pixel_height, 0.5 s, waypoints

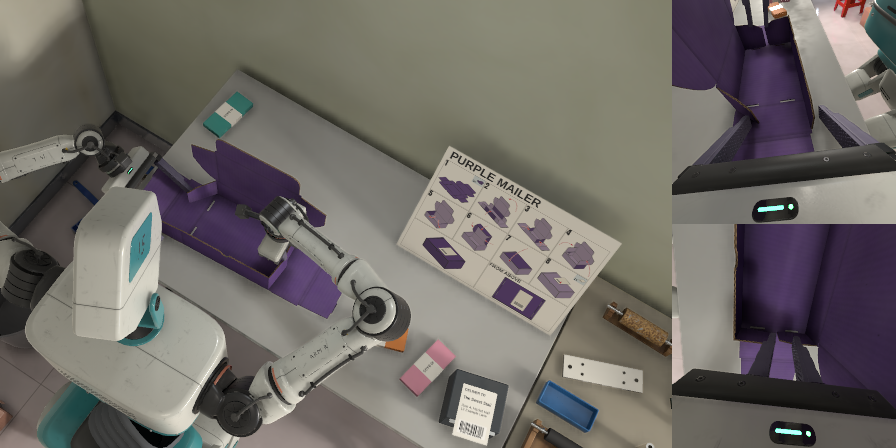R 38 1610 673, 8 98 15, 45 -17 87, 31. L -228 1658 771, 68 64 -36, -47 0 -88, 126. Base. Camera 1686, 9 91 42, 100 -9 0

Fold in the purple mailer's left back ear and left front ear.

R286248060499500501501 L182208026500500501471 B500500500
